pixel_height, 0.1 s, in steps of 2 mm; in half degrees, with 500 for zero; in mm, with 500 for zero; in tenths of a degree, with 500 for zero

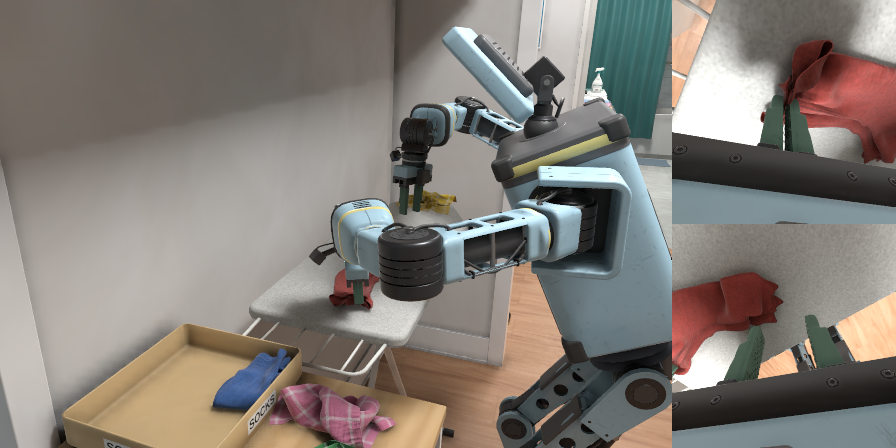R 199 444 1413, -5 100 -6, 72 8 69, 46. L 47 554 1104, 7 97 24, -1 -24 97, 4. Base. Camera 1466, 0 33 95, 100 1 0

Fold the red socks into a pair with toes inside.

R407221495498507502500 L358296456500500500498 B500500500
